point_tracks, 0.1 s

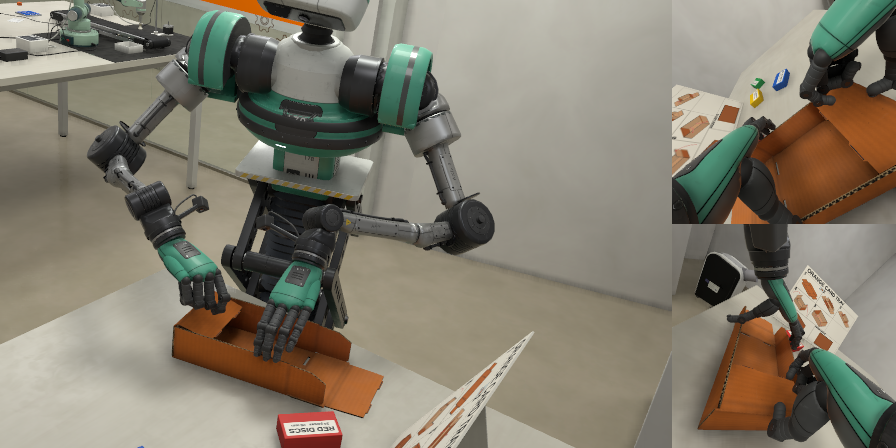R -229 157 1297, 5 96 26, 77 13 -62, 21, tips 17 21 106, 17 73 108, 7 43 74, -10 40 66, -22 40 59. L -100 199 1290, -15 93 34, 31 -28 91, 96, tips 14 37 106, 21 -129 108, 4 -129 109, -13 -127 108, -29 -121 89. Base. Camera 772, 14 -90 -41
0: (197.2, 247.1, 1.266)
1: (196.0, 310.3, 1.310)
2: (211.8, 315.2, 1.284)
3: (0.017, 0.021, 0.106)
4: (0.017, 0.073, 0.108)
5: (0.007, 0.043, 0.074)
6: (-0.010, 0.040, 0.066)
7: (-0.022, 0.040, 0.059)
10: (286.9, 275.0, 1.249)
11: (289.8, 323.9, 1.342)
12: (264.6, 352.1, 1.237)
13: (0.014, 0.037, 0.106)
14: (0.021, -0.129, 0.108)
15: (0.004, -0.129, 0.109)
16: (-0.013, -0.127, 0.108)
17: (-0.029, -0.121, 0.089)
base: (0.000, 0.000, 0.000)

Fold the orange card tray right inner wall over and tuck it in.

0: (195.1, 256.5, 1.272)
1: (192.7, 318.5, 1.319)
2: (212.0, 324.5, 1.288)
3: (0.014, 0.012, 0.110)
6: (-0.010, 0.041, 0.066)
7: (-0.021, 0.040, 0.059)
10: (287.8, 267.3, 1.245)
11: (292.1, 314.6, 1.342)
12: (264.0, 343.6, 1.239)
13: (0.014, 0.036, 0.106)
16: (-0.013, -0.126, 0.109)
17: (-0.029, -0.120, 0.089)
